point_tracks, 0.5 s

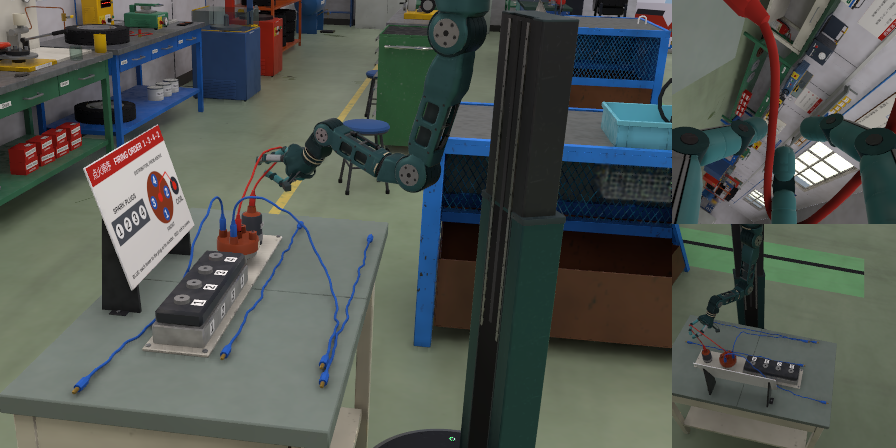R -190 -163 2191, -81 1 58, -20 -95 -26, 24, tips 0 -24 152, 21 12 152, -11 6 149. Base. Camera 1659, 3 -94 -34
0: (300.0, 160.8, 2.121)
1: (267.2, 170.9, 2.197)
2: (263.7, 155.4, 2.185)
3: (0.000, -0.024, 0.152)
4: (0.021, 0.012, 0.152)
5: (-0.011, 0.006, 0.149)
base: (0.000, 0.000, 0.000)

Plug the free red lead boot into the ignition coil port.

0: (298.7, 170.4, 2.129)
1: (272.8, 180.9, 2.224)
2: (275.0, 158.7, 2.223)
4: (0.021, 0.012, 0.153)
5: (-0.035, 0.020, 0.155)
base: (0.000, 0.000, 0.003)
